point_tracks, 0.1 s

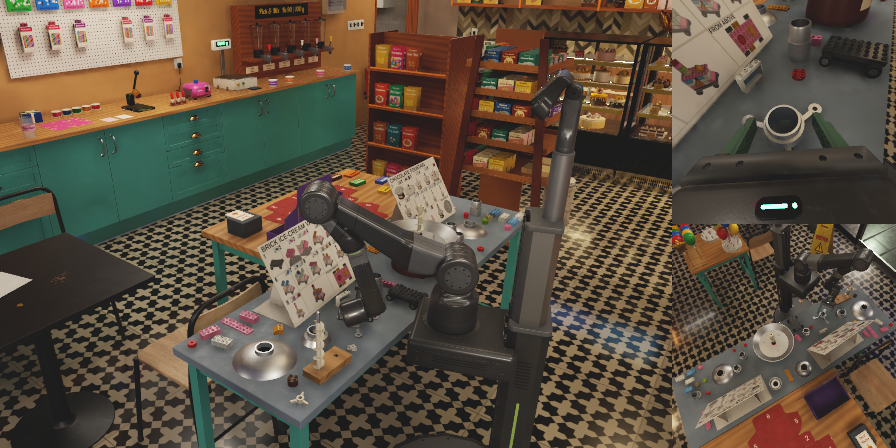R 75 307 1897, 10 19 98, 99 5 -11, 80. Base. Camera 1093, 0 -91 -41
0: (354.6, 312.6, 1.780)
1: (342.4, 312.7, 1.903)
2: (371.8, 314.6, 1.892)
base: (0.000, 0.000, 0.000)

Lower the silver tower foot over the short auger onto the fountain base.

0: (354.7, 312.5, 1.780)
1: (348.3, 313.0, 1.901)
2: (365.9, 314.1, 1.894)
